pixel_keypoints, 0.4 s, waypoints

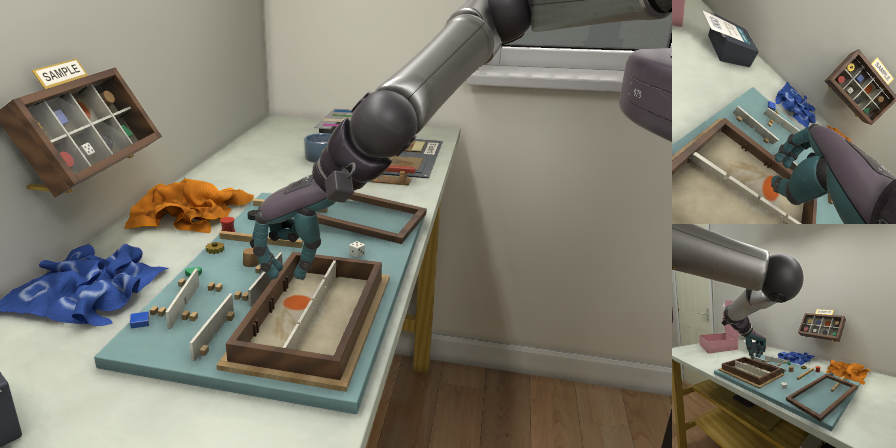R -65 58 829, -3 88 48, -97 -13 19, 18, tips 15 30 125, 24 63 125, 6 63 125, -10 40 66, -21 39 59. Base. Camera 1309, -1 -91 -41

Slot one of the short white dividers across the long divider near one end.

R379458490399587481373582483t500500500i500500500m499500500r500500500l501500499 B500500500
